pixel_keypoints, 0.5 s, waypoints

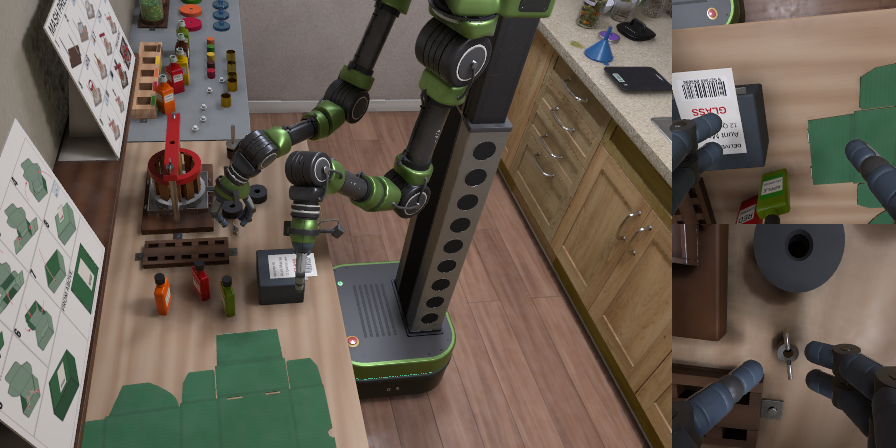R -275 -9 1593, -9 71 69, 92 -20 33, 30, tips 0 -24 145, 12 23 146, -12 23 146. L -78 95 1323, -9 71 69, -2 70 -72, 90, tips 0 54 146, 12 -53 147, -12 -52 146. Base. Camera 1170, 9 -71 -69

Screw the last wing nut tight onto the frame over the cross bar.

R396457514389509513406503513t500500500i500500500m500499500 L467505500463593498466534502t500500500i500500500m500499500 B500500500
